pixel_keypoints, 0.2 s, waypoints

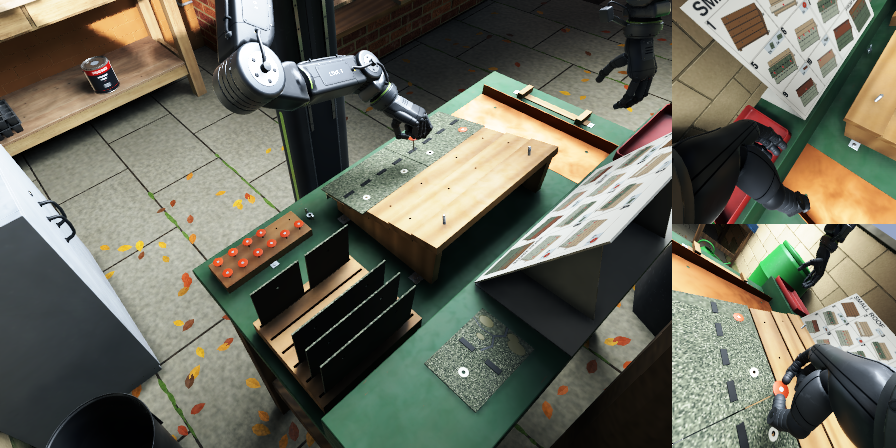R 179 -193 1033, 18 74 65, 95 4 -31, 8, tips 15 25 90, 15 52 92, 5 38 55, -8 35 49, -18 34 45. L 587 -284 955, -15 42 90, -34 -87 35, 60, tips 12 -3 105, 18 -75 105, 3 -76 105, -10 -76 102, -23 -76 91. Base. Camera 1625, -8 -64 -76

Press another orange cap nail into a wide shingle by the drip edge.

R587300515586372512595371515t500502499i500497498m500500500r500500500l500500500 L815236500762282499781320501t500499500i500500500m500500500r500500500l500499500 B500500500
